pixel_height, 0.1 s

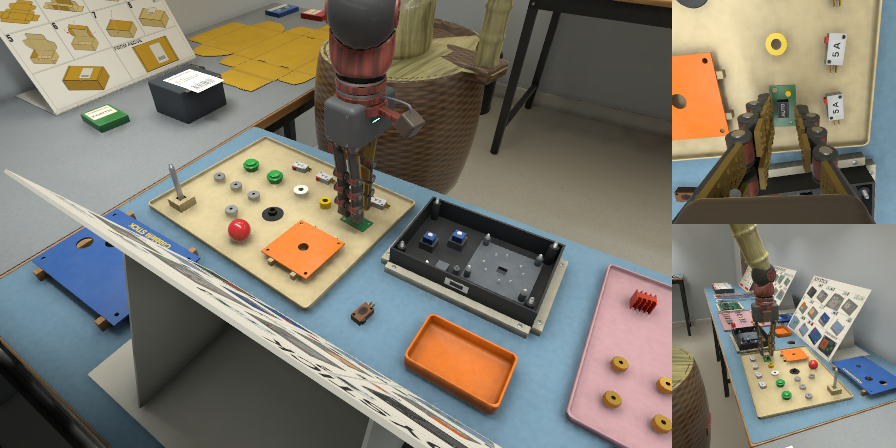R 28 414 515, 0 100 0, 66 0 75, 21. Camera 457, -1 66 75, 100 1 0

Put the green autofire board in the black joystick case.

R356204037
